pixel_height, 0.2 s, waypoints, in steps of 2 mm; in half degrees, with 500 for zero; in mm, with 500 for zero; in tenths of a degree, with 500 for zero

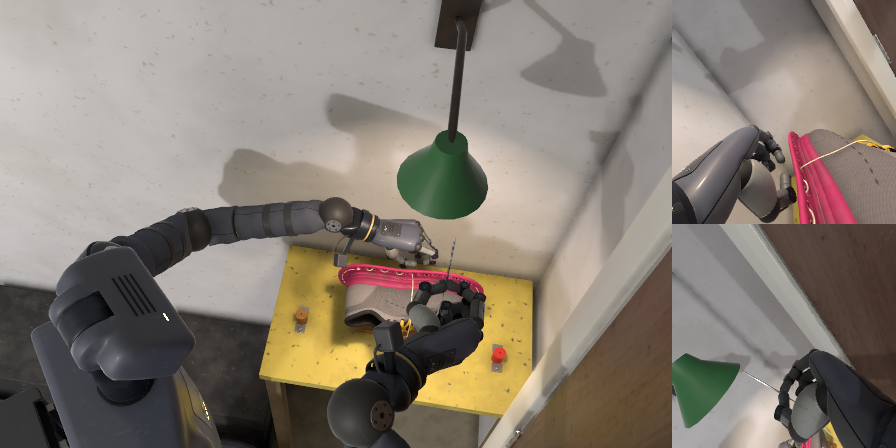R 152 778 427, 6 26 96, 100 4 -7, 0, tips 18 39 107, 19 51 108, 7 45 63, -10 43 56, -22 42 51. L 199 1271 737, 53 84 -15, -83 55 13, 5, tips 18 -32 106, 18 -62 108, 6 -44 74, -10 -40 66, -21 -39 60. Base. Camera 1487, 1 83 55, 100 -1 0

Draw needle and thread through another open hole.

R441280331486500502500t501512493i503488492m500500501r500500500l500500500 L422264108500500500499t500500500i500499500m500500500r500500500l501500499 B500500500
